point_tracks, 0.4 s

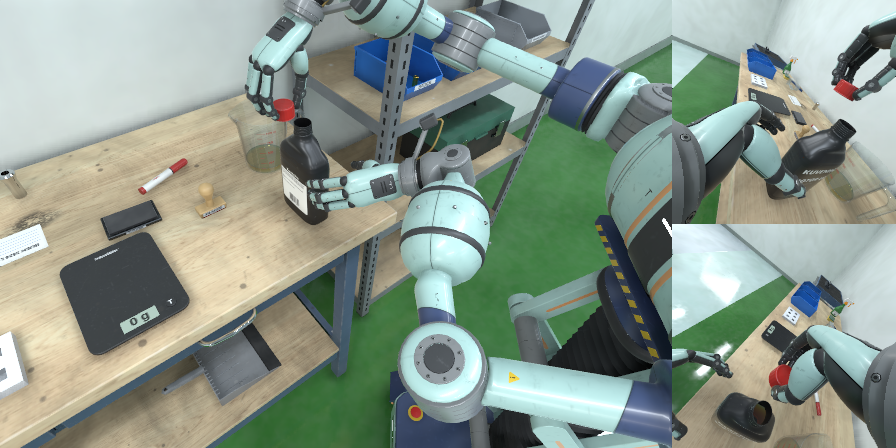R -87 -197 681, -1 68 73, -76 47 -45, 32, tips 15 23 124, 21 70 125, 4 71 125, -12 65 122. L -2 -88 751, -55 -18 81, 79 -44 43, 89, tips 15 6 124, 21 -97 126, 4 -100 125, -12 -100 122. Camera 642, 3 -68 -73
0: (276.6, 32.4, 0.593)
1: (295.6, 100.3, 0.693)
2: (270.3, 110.9, 0.669)
3: (0.015, 0.023, 0.124)
4: (0.021, 0.070, 0.125)
5: (0.004, 0.071, 0.125)
6: (-0.012, 0.065, 0.122)
10: (374.6, 181.8, 0.653)
11: (356.1, 164.1, 0.775)
12: (309.7, 187.2, 0.727)
13: (0.015, 0.006, 0.124)
14: (0.021, -0.097, 0.126)
15: (0.004, -0.100, 0.125)
16: (-0.012, -0.100, 0.122)

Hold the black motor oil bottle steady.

0: (288.4, 30.7, 0.607)
1: (301.0, 98.8, 0.704)
2: (284.4, 106.5, 0.686)
3: (0.016, 0.033, 0.122)
4: (0.021, 0.064, 0.124)
5: (0.004, 0.065, 0.123)
10: (351.8, 179.6, 0.704)
11: (334.9, 164.7, 0.822)
12: (296.6, 183.2, 0.781)
13: (0.015, -0.004, 0.124)
14: (0.021, -0.090, 0.125)
15: (0.004, -0.092, 0.125)
16: (-0.012, -0.093, 0.122)
